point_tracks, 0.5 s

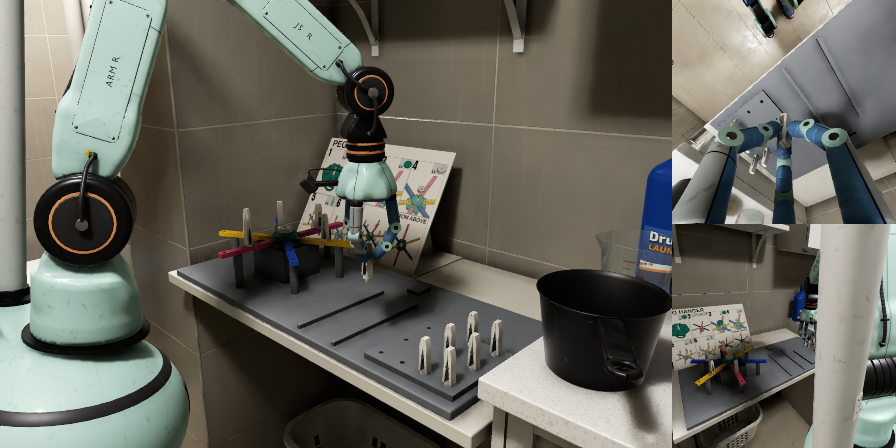R 51 44 917, 3 96 28, 43 -26 86, 10, tips 0 -13 146, 11 6 146, -12 7 146. Base. Camera 479, -2 -96 -28
0: (365.1, 177.1, 0.884)
1: (362.8, 253.2, 0.904)
2: (369.9, 247.6, 0.930)
3: (0.000, -0.013, 0.146)
4: (0.011, 0.006, 0.146)
5: (-0.012, 0.007, 0.146)
base: (0.000, 0.000, 0.000)

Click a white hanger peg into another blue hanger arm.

0: (319.1, 155.4, 1.004)
1: (317.6, 222.1, 1.030)
2: (324.5, 219.5, 1.045)
3: (0.000, 0.002, 0.138)
4: (-0.006, -0.004, 0.135)
5: (0.006, -0.005, 0.133)
